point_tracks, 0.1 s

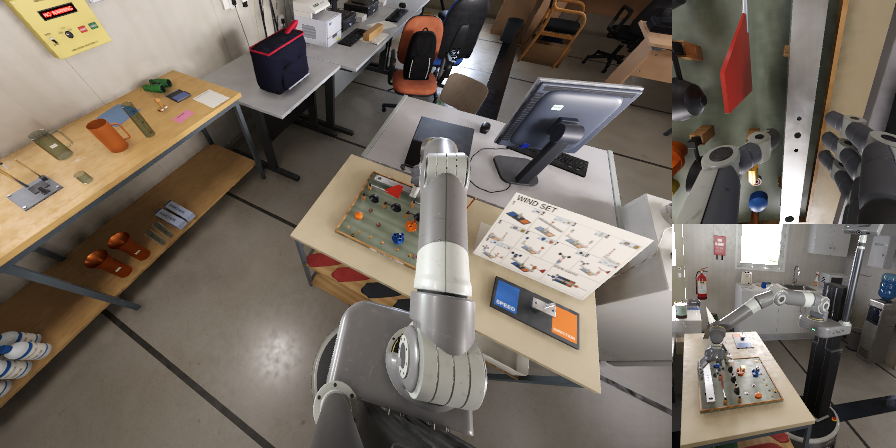R 389 -160 1114, 5 45 89, 48 -79 38, 56, tips 0 -17 176, 30 63 178, 0 63 178, -30 63 178. Base. Camera 924, 0 -53 -85
0: (420.9, 174.9, 1.008)
1: (411.2, 196.3, 1.100)
2: (416.6, 184.9, 1.129)
3: (0.000, -0.017, 0.176)
4: (0.030, 0.063, 0.178)
5: (0.000, 0.063, 0.178)
6: (-0.030, 0.063, 0.178)
base: (0.000, 0.000, 0.000)

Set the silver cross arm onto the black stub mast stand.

0: (420.2, 175.2, 1.011)
1: (410.5, 196.5, 1.103)
2: (415.9, 185.2, 1.132)
